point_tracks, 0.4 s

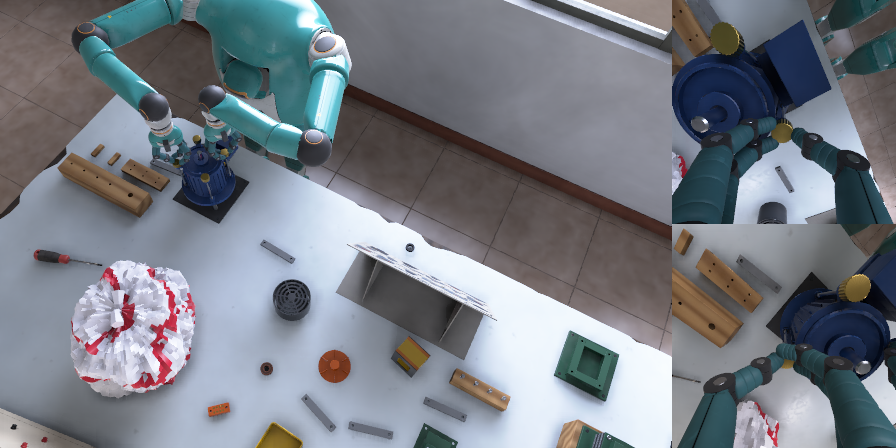R -473 -190 1567, -5 45 89, 96 -22 16, 0, tips 0 -9 142, 12 0 141, -12 18 146. L -330 -216 1594, -5 45 89, 86 -43 26, 13, tips 0 16 145, 12 -16 146, -12 -13 146. Base. Camera 1529, 4 -46 -89
0: (163.8, 133.4, 1.460)
1: (170.0, 158.8, 1.565)
2: (177.0, 157.4, 1.569)
3: (0.000, -0.009, 0.142)
4: (0.012, 0.000, 0.141)
5: (-0.012, 0.018, 0.146)
10: (218.1, 125.7, 1.487)
11: (229.2, 148.2, 1.598)
12: (218.9, 152.6, 1.590)
13: (0.000, 0.016, 0.145)
14: (0.012, -0.016, 0.146)
15: (-0.012, -0.013, 0.146)
base: (0.000, 0.000, 0.000)

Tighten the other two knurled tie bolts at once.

0: (164.0, 134.0, 1.462)
1: (170.5, 157.4, 1.570)
2: (176.9, 159.6, 1.568)
3: (0.000, -0.004, 0.141)
4: (0.012, 0.005, 0.144)
5: (-0.012, 0.007, 0.143)
10: (217.8, 125.5, 1.487)
11: (227.0, 149.0, 1.596)
12: (220.8, 151.6, 1.591)
13: (0.000, -0.007, 0.133)
14: (0.012, 0.005, 0.137)
15: (-0.012, 0.004, 0.138)
